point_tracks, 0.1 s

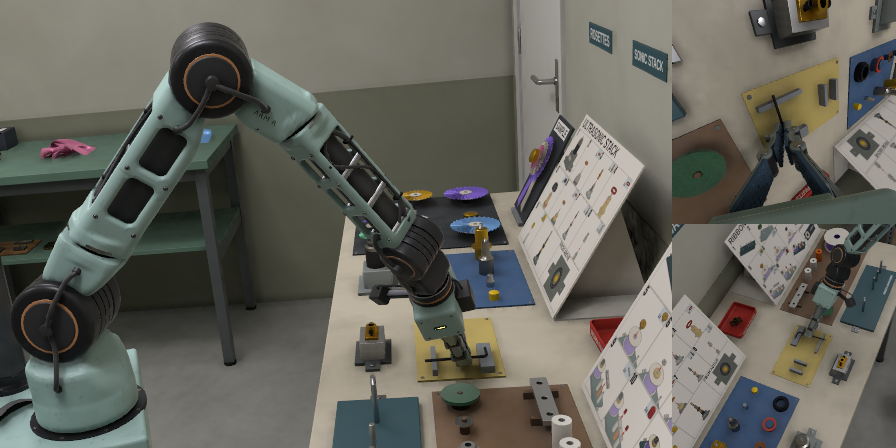R 195 200 1313, 34 61 72, -3 -76 65, 3. Base. Camera 646, -10 -94 -31
0: (441.0, 310.6, 1.226)
1: (461.1, 358.0, 1.305)
2: (459.3, 345.5, 1.320)
base: (0.000, 0.000, 0.000)

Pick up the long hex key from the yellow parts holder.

0: (440.8, 306.8, 1.225)
1: (460.8, 353.8, 1.304)
2: (459.2, 342.8, 1.317)
